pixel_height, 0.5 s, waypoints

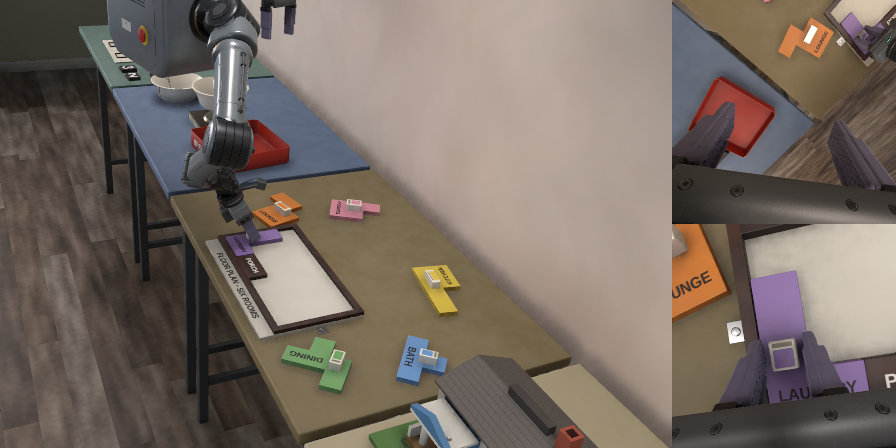R -138 1050 1713, 41 89 20, 42 1 -91, 37. L -112 588 2040, 2 100 -9, -55 -6 -83, 94. Base. Camera 1091, 4 51 86, 100 -9 0

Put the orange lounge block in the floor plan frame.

R253221067499498500500 L277031503
